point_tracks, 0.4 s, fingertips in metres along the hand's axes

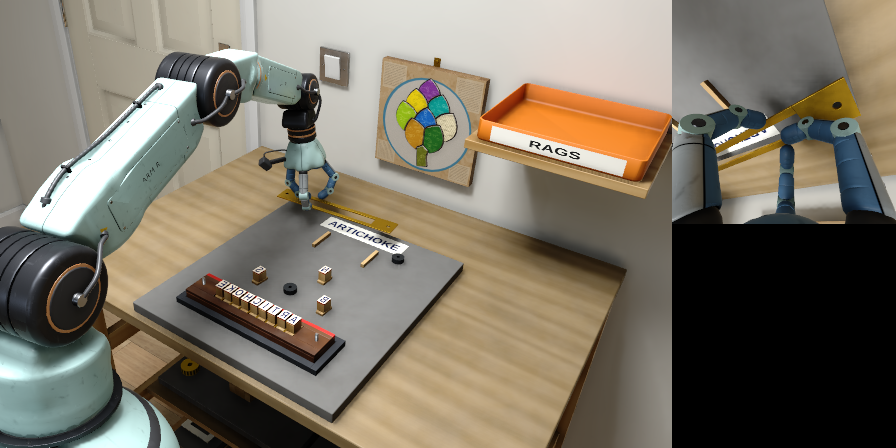R -57 -48 1350, 9 88 47, 9 -47 88, 27, tips 0 -30 134, 5 3 125, -23 18 134. Base. Camera 739, 4 -85 -53
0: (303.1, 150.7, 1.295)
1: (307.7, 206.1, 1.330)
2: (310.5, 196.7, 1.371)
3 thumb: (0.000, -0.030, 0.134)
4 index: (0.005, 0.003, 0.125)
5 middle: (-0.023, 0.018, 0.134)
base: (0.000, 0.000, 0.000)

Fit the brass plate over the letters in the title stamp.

0: (288.2, 150.7, 1.224)
1: (293.9, 207.6, 1.265)
2: (296.4, 200.7, 1.294)
3 thumb: (0.000, -0.019, 0.128)
4 index: (0.006, 0.004, 0.126)
5 middle: (-0.015, 0.002, 0.125)
